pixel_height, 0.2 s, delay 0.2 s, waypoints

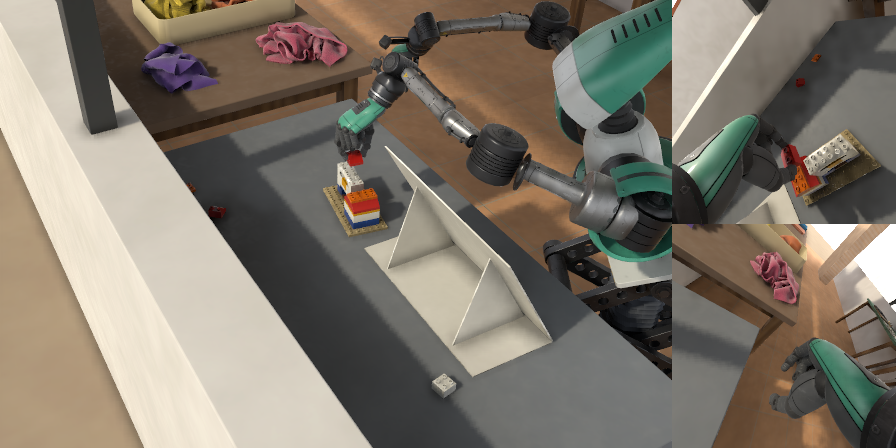R 178 1054 1901, 1 100 0, -32 0 95, 24, tips 15 20 125, 16 74 125, 6 43 74, -10 40 66, -21 39 60. L 46 1026 1522, 4 99 -10, 95 -1 31, 15, tips 16 -27 124, 16 -68 125, 7 -45 62, -10 -42 56, -22 -42 51. Base. Camera 1189, 0 63 78, 100 0 0

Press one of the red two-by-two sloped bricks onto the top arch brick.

R400081135500501500500t500500500i500499500m500500500r500500499l500500500 L354162133500499501485t502478493i502521493m500501501r500500500l501500500 B500500500
